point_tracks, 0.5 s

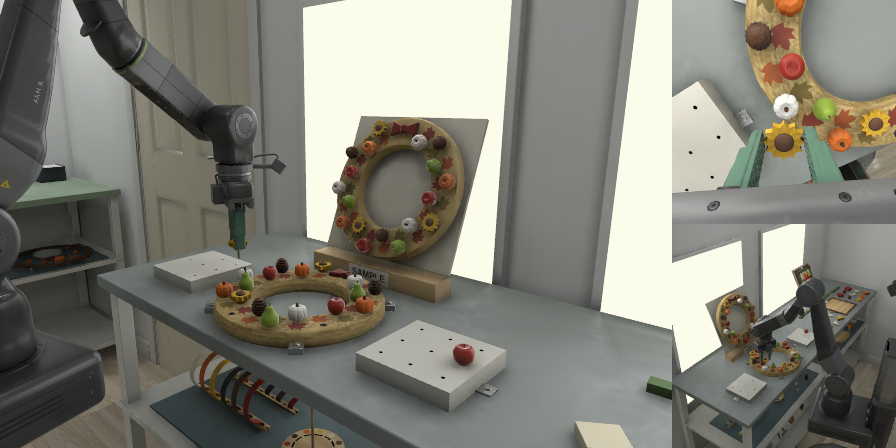R -194 32 1021, 0 97 23, 37 22 -90, 36. Base. Camera 384, 0 -97 -23
0: (233.9, 178.9, 0.993)
1: (234.0, 235.8, 1.047)
2: (239.7, 242.8, 0.996)
base: (0.000, 0.000, 0.000)

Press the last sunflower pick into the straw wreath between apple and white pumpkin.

0: (268.3, 187.2, 0.903)
1: (267.5, 249.8, 0.951)
2: (274.2, 256.6, 0.909)
